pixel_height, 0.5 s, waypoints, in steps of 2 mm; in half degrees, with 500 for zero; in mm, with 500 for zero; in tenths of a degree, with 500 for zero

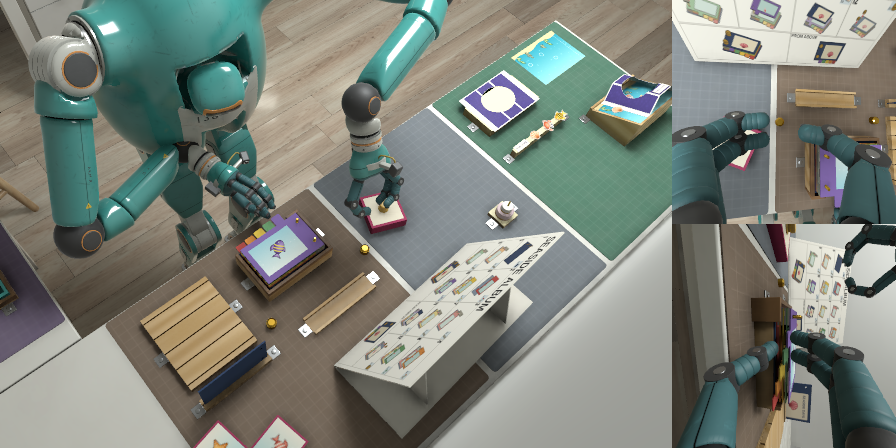R -85 1160 693, 81 19 -56, 16 -98 -10, 12, tips 0 -15 145, 12 15 146, -12 15 146. L 147 1055 639, 20 87 -45, -77 -14 -62, 28, tips 0 23 130, 12 -22 131, -12 -22 131. Base. Camera 2016, 5 87 50, 100 -6 0

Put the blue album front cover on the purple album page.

R255216456500500499499t500500500i500500500m500500500 L375209480500500501501t500501500i500500500m500500500 B501500500
